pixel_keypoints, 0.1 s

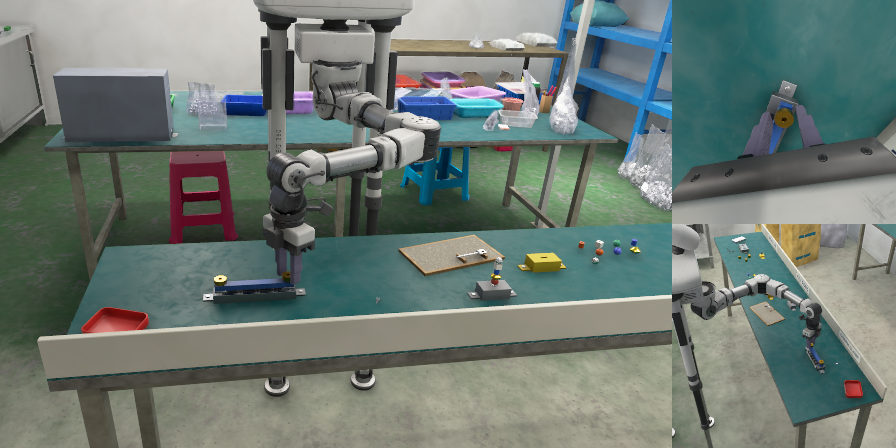R -99 103 1134, -4 90 44, 68 35 -64, 34. Base. Camera 1502, 4 -90 -44

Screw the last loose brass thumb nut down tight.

R452495500443565498461579502
